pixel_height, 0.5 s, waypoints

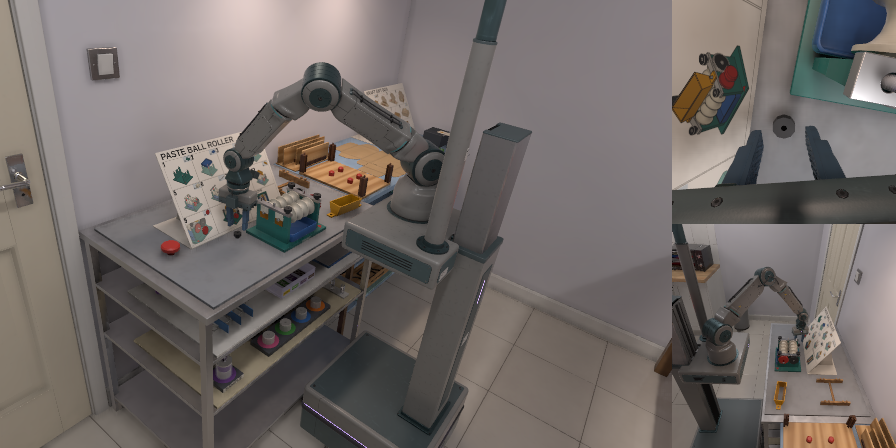R -227 744 1287, 0 100 0, 94 0 -35, 41. Base. Camera 804, 6 48 88, 99 -12 0

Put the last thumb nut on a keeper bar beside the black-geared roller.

R237232029499500500500 B500500500
